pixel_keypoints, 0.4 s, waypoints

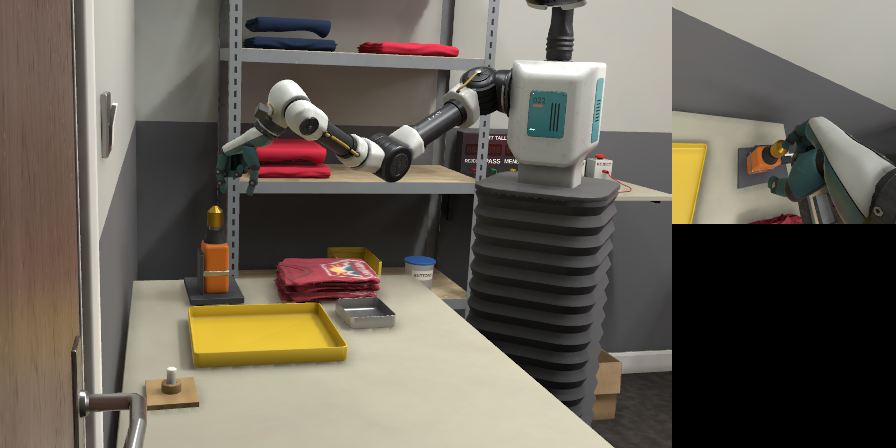R -217 -79 1705, -7 99 13, -95 -10 30, 30, tips 15 16 125, 15 78 125, 6 44 74, -10 40 66, -22 39 60. Base. Camera 539, 4 -98 -20

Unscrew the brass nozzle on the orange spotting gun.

R403372523399453506382447518t500500500i500500500m500500500r500500500l500500500 B500500500
